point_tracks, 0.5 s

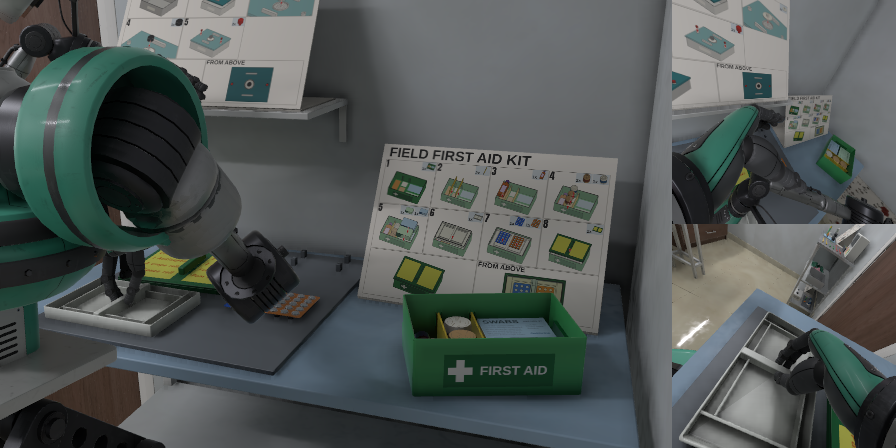R -374 128 1204, -6 99 11, -94 -10 34, 7, tips 15 38 124, 23 59 125, 6 59 125, -10 40 62, -21 39 56. L -261 -209 1098, 72 64 -25, -55 32 -77, 96, tips 15 12 123, 21 -106 124, 4 -106 125, -13 -107 122, -28 -104 102. Base. Camera 507, -1 -96 -29
0: (125.3, 228.2, 1.191)
1: (129.5, 296.5, 1.199)
2: (117.0, 294.6, 1.208)
3: (0.015, 0.038, 0.124)
4: (0.023, 0.059, 0.125)
5: (0.006, 0.059, 0.125)
6: (-0.010, 0.040, 0.062)
7: (-0.021, 0.039, 0.056)
10: (125.1, 50.3, 1.129)
11: (145.4, 99.9, 1.054)
12: (198.5, 87.6, 1.143)
13: (0.015, 0.012, 0.123)
14: (0.021, -0.106, 0.124)
15: (0.004, -0.106, 0.125)
16: (-0.013, -0.107, 0.122)
17: (-0.028, -0.104, 0.102)
base: (0.000, 0.000, 0.000)

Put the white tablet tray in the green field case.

0: (147.3, 204.4, 1.165)
1: (146.7, 274.2, 1.174)
2: (138.7, 272.1, 1.184)
3: (0.017, 0.059, 0.115)
4: (0.022, 0.050, 0.122)
5: (0.005, 0.047, 0.120)
6: (-0.010, 0.040, 0.058)
7: (-0.021, 0.040, 0.052)
10: (125.1, 50.3, 1.129)
11: (145.3, 99.9, 1.054)
12: (198.5, 87.6, 1.143)
